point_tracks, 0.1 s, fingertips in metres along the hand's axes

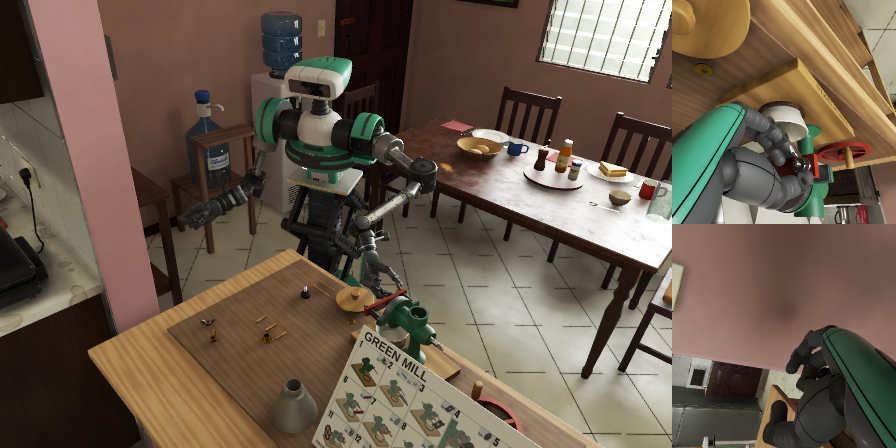R -491 -13 1606, -16 42 -90, -94 22 27, 19, tips 17 23 106, 17 70 107, 6 44 74, -10 40 66, -22 39 59. L 166 190 1395, 59 44 -68, 32 -90 -31, 21, tips 28 -28 125, 21 -67 126, 6 -61 124, -10 -42 58, -22 -41 53. Base. Camera 1026, 4 -85 -52
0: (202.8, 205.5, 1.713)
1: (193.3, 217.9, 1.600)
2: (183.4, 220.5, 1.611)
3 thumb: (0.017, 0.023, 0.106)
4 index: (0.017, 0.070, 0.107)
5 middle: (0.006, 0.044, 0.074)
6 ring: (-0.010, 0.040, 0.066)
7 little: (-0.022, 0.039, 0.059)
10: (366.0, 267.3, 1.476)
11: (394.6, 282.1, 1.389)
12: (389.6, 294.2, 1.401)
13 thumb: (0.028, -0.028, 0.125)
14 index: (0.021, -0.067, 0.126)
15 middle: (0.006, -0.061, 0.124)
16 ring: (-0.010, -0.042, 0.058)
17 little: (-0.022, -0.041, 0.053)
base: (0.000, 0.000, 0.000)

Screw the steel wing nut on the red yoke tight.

0: (202.8, 205.5, 1.713)
1: (193.3, 218.0, 1.600)
2: (183.5, 220.6, 1.611)
3 thumb: (0.017, 0.023, 0.107)
7 little: (-0.021, 0.039, 0.059)
10: (366.6, 267.2, 1.477)
11: (394.8, 284.1, 1.393)
12: (390.6, 292.2, 1.399)
13 thumb: (0.015, -0.031, 0.124)
14 index: (0.023, -0.064, 0.125)
15 middle: (0.006, -0.063, 0.125)
16 ring: (-0.010, -0.041, 0.060)
17 little: (-0.021, -0.040, 0.055)
